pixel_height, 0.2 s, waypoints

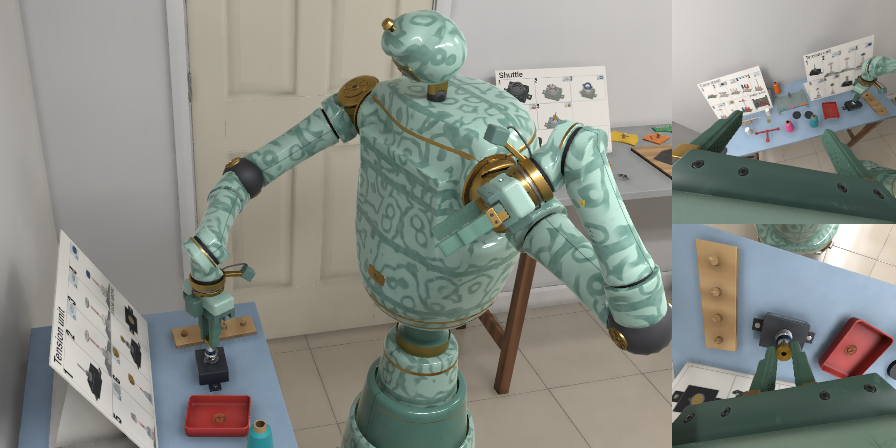R -208 984 1212, 0 100 0, 68 0 -73, 21. L 176 535 892, -80 58 -17, 7 36 93, 110. Base. Camera 1075, 2 50 86, 100 -5 0

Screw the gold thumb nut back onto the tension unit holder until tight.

R209336090500555500495 L444237539 B500500500
